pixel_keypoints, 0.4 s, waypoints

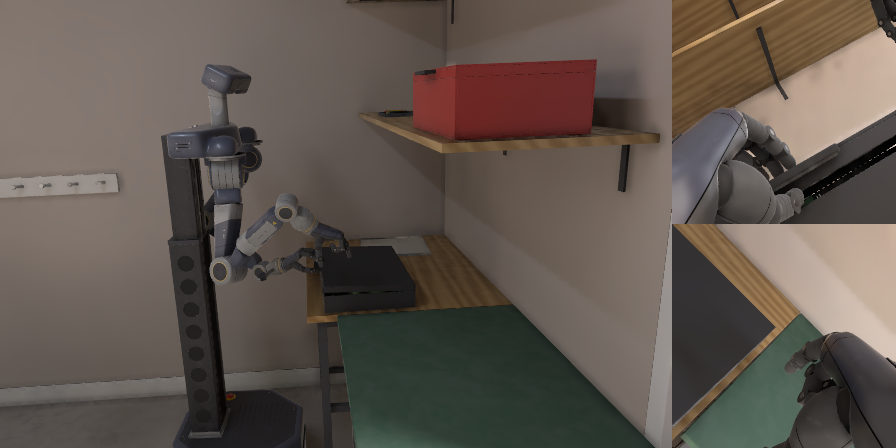R -3 109 1636, 20 93 30, 93 -28 25, 54, tips 15 -1 124, 15 94 125, 6 43 74, -10 40 66, -21 39 59. L -69 158 1950, 92 36 -18, -29 90 33, 18, tips 15 -31 124, 21 -65 125, 4 -65 126, -12 -65 122, -28 -67 109. Base. Camera 721, -4 -97 -25

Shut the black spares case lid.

R490497500486556499510544501t500499500i500500500m500500500r500500500l500500500 L452546501479572502482555500t500502501i500500500m499501499r500500500l500500500 B500500500
